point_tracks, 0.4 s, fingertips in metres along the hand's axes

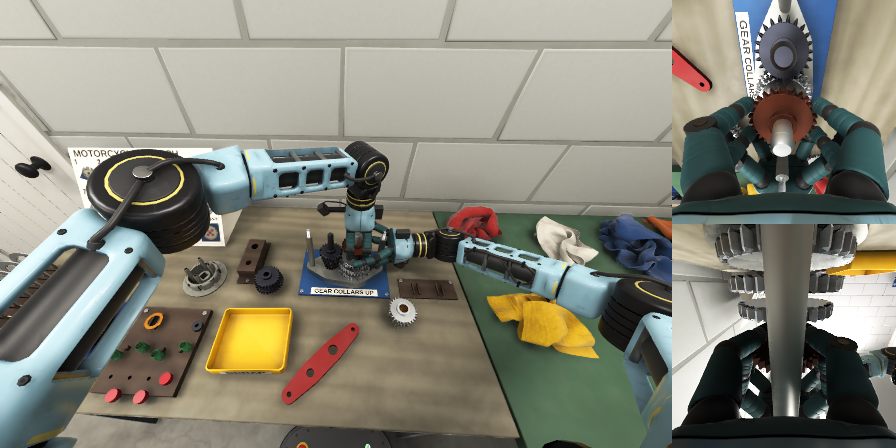R 54 57 568, -100 3 9, -5 71 -70, 13, tips 19 -13 132, 19 17 133, -19 68 130, -19 -66 131. L 52 50 561, 0 71 70, 4 -70 71, 57, tips 19 35 130, 19 -38 131, -19 -39 131, -19 37 131. Base. Head -2 45. Camera 560, 0 -71 -71
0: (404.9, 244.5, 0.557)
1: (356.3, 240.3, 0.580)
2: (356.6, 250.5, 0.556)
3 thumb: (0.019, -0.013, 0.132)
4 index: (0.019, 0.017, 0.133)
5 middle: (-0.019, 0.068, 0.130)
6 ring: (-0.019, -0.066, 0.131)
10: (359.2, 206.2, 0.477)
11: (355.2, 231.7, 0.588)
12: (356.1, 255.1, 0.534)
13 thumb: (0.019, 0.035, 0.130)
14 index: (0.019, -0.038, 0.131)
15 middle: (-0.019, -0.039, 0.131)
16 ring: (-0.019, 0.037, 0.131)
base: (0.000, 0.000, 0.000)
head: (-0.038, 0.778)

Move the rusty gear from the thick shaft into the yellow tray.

0: (405.2, 245.0, 0.558)
1: (356.7, 242.9, 0.576)
2: (356.9, 249.1, 0.562)
3 thumb: (0.019, 0.001, 0.126)
4 index: (0.019, 0.002, 0.128)
5 middle: (-0.019, 0.065, 0.131)
6 ring: (-0.019, -0.064, 0.131)
10: (360.3, 196.6, 0.458)
11: (355.9, 226.7, 0.564)
12: (356.7, 245.7, 0.521)
13 thumb: (0.018, 0.009, 0.124)
14 index: (0.019, 0.003, 0.118)
15 middle: (-0.019, 0.003, 0.117)
16 ring: (-0.019, -0.004, 0.117)
